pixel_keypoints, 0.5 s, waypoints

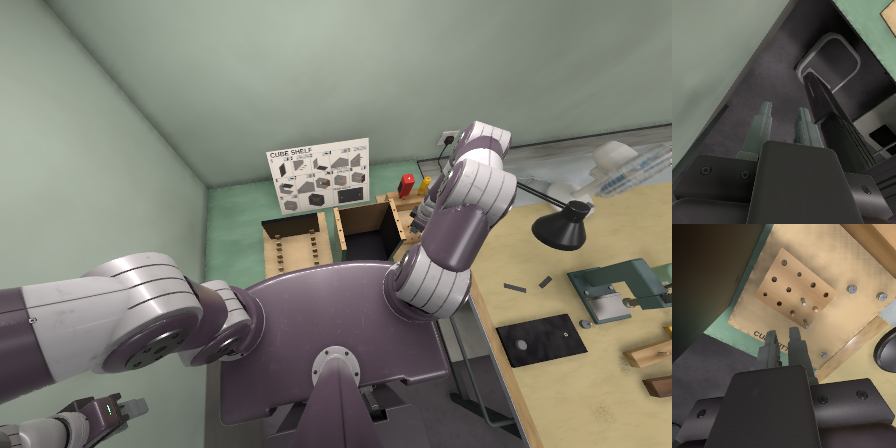R 312 16 970, 0 42 91, 59 -73 34, 14. L -394 365 473, -1 42 91, 77 -58 28, 30. Base. Camera 1846, 0 -42 -91

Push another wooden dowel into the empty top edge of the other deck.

R586498584575519576579511575 L233818500 B500500500
